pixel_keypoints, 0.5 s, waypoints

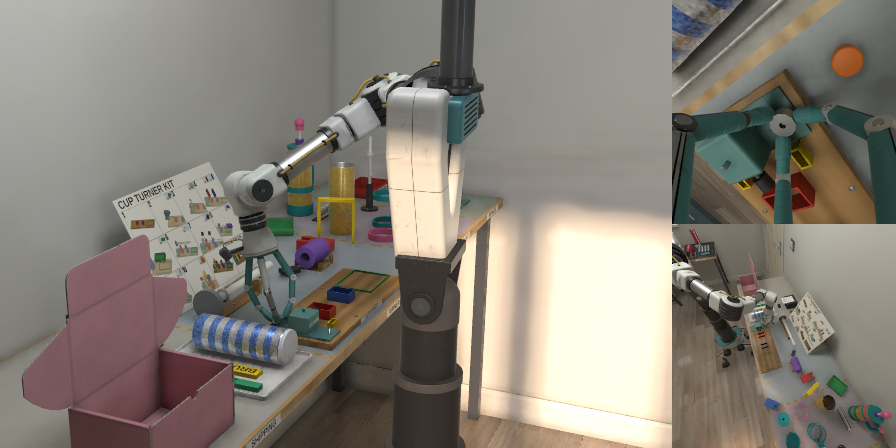R -129 203 2151, 23 96 18, 0 -18 98, 21, tips 0 -17 199, 14 8 198, -15 8 200. Base. Camera 869, 0 -96 -30

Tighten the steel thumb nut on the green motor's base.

R428557499442638498439630501t500497500i501501500m497501500 B500500500
